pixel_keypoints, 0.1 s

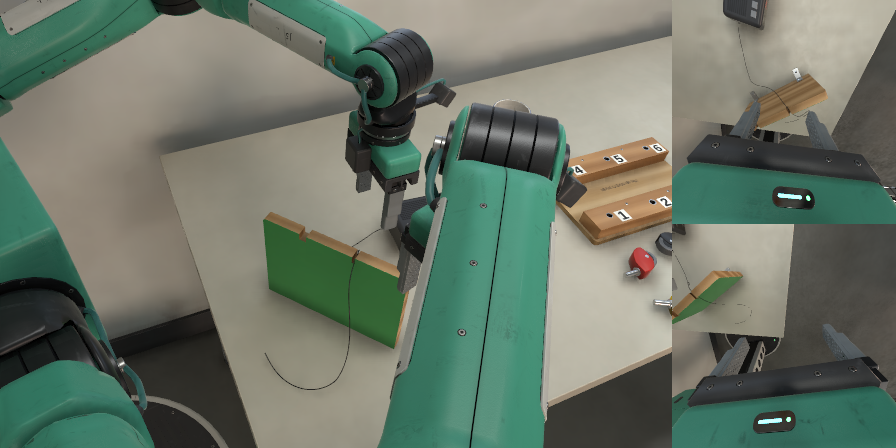R 112 94 571, -4 68 73, 62 59 -52, 110. L 55 -31 798, -4 69 73, 40 67 -62, 68. Camera 821, 3 -68 -73

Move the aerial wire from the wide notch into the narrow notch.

R638522500567578500662711500 L548345481561500467519409499
